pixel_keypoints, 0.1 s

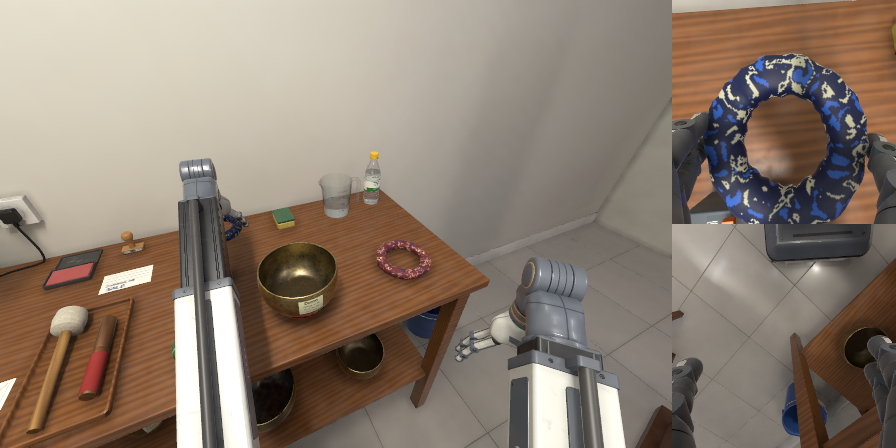R 335 288 562, 0 82 57, -93 -21 30, 126, tips 0 -75 146, 12 74 147, -12 74 147. L -348 8 823, -16 50 85, 96 -14 26, 120, tips 0 72 146, 12 -63 148, -12 -67 148. Camera 594, 0 -82 -57

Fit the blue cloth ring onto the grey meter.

R683655500701727500623688500 L364483440397512447351521448t500493502i500509501m500505501
